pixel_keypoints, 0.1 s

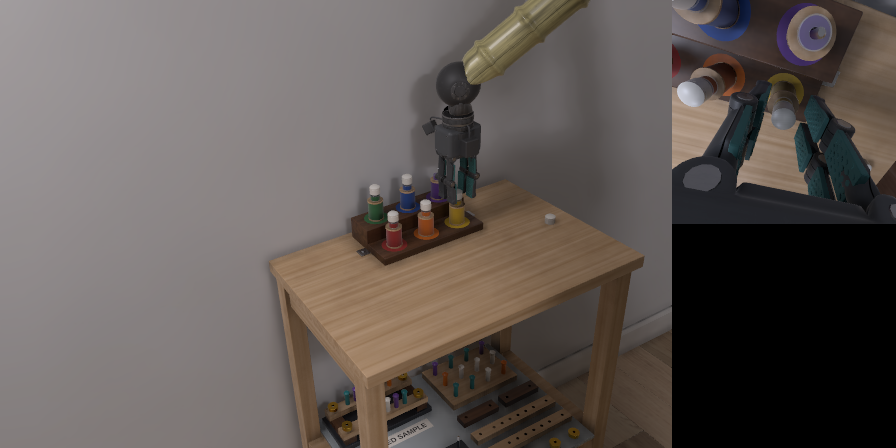R 257 -74 1433, 8 86 50, 88 -30 36, 36. Base. Camera 776, -8 -86 -50

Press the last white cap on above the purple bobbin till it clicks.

R620369499608452499630441499 B500500500
